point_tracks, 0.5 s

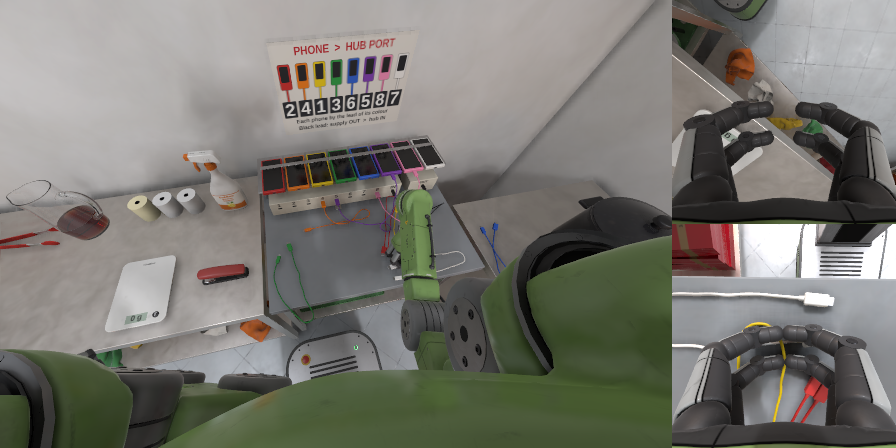R 232 134 778, 8 75 65, -97 21 -13, 0, tips 18 -7 131, 18 6 131, -18 8 131, -18 -8 131. L -572 369 515, 0 53 85, -55 71 -44, 21, tips 18 18 131, 18 -18 130, -18 -19 130, -18 19 131. Base. Camera 736, 0 -53 -85
0: (406.3, 237.1, 0.700)
1: (404.4, 261.0, 0.780)
2: (399.1, 262.3, 0.777)
3: (0.018, -0.007, 0.131)
4: (0.018, 0.006, 0.131)
5: (-0.018, 0.008, 0.131)
6: (-0.018, -0.008, 0.131)
10: (24.7, 388.7, 0.413)
11: (76.6, 392.7, 0.506)
12: (95.1, 374.4, 0.524)
13: (0.018, 0.018, 0.131)
14: (0.018, -0.018, 0.130)
15: (-0.018, -0.019, 0.130)
16: (-0.018, 0.019, 0.131)
base: (0.000, 0.000, 0.000)

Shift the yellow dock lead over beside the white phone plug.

0: (405.6, 236.2, 0.692)
1: (404.1, 261.0, 0.770)
2: (398.6, 262.3, 0.768)
3: (0.018, 0.001, 0.127)
4: (0.018, -0.006, 0.125)
5: (-0.018, -0.002, 0.125)
6: (-0.018, 0.002, 0.125)
10: (25.0, 388.2, 0.413)
11: (77.0, 392.2, 0.506)
12: (95.2, 374.2, 0.524)
13: (0.018, 0.018, 0.130)
